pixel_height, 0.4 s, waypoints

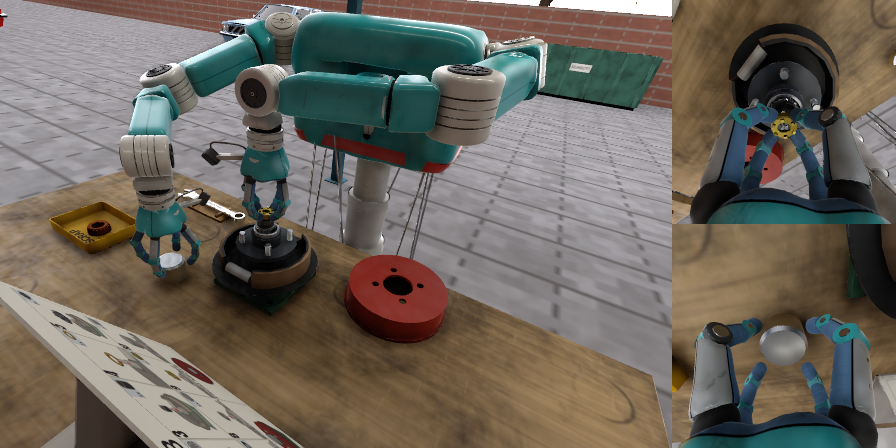R -290 442 535, 0 100 1, 5 1 -100, 66, tips 0 -40 123, 40 0 123, 0 40 123, -39 0 123. L -99 322 546, 0 100 0, -85 0 53, 22, tips 0 18 122, 18 0 122, 0 -18 123, -18 0 122. Base. Camera 488, 5 53 85, 100 -9 0

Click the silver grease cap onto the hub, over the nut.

R170265027500500500479t500512500i488500500m500488500r512500500 L265212162500500500485t500491495i486503493m499512494r515503492 B500500500
